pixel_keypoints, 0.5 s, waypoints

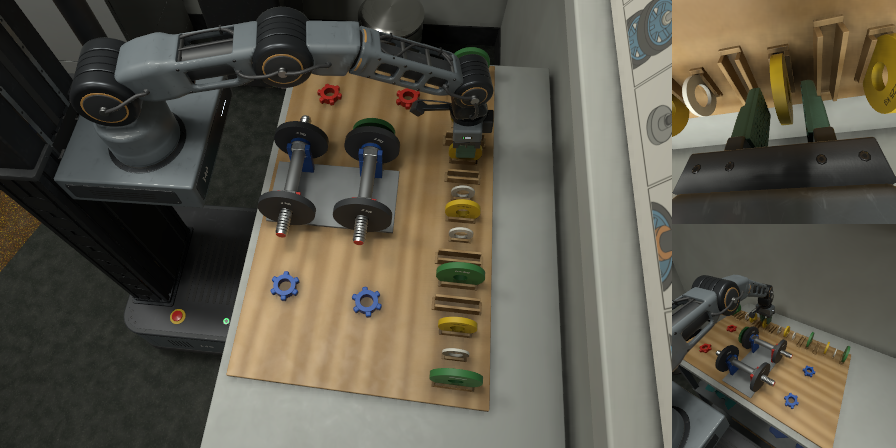R 272 -168 1115, 17 46 87, 14 -89 44, 34. Base. Camera 1006, -7 -46 -89

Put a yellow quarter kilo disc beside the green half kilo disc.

R631324500627385506628373493 B500500500
